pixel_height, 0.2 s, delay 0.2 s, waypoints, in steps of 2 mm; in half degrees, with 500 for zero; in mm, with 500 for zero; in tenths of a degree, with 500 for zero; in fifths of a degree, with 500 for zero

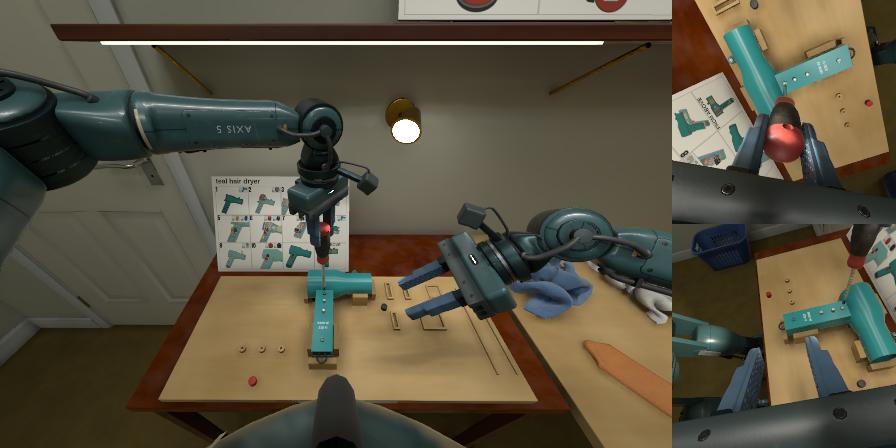R 120 311 210, -77 64 1, 1 0 100, 42. L -28 293 340, 0 100 0, -59 0 -81, 31. Base. Head 0 38. Camera 1290, 0 61 79, 100 0 0

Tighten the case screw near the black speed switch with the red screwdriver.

R410295490499500500500 L321234498500501500469 B500500500
